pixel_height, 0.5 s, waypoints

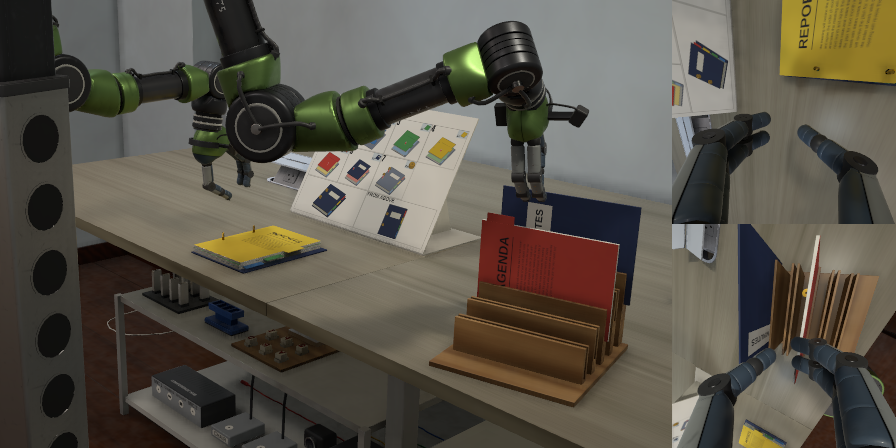R 301 312 1296, 21 96 19, -36 26 -90, 16, tips 0 -17 145, 12 16 146, -12 15 146. L -206 461 1864, 37 87 33, -64 50 -58, 29, tips 0 24 145, 12 -23 147, -12 -23 147. Base. Camera 565, 1 28 96, 100 -2 0

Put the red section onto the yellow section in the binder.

R550198242501522515501t500500500i500500500m500500500 L233186104500500500501t500500500i500501500m500501500 B500500500
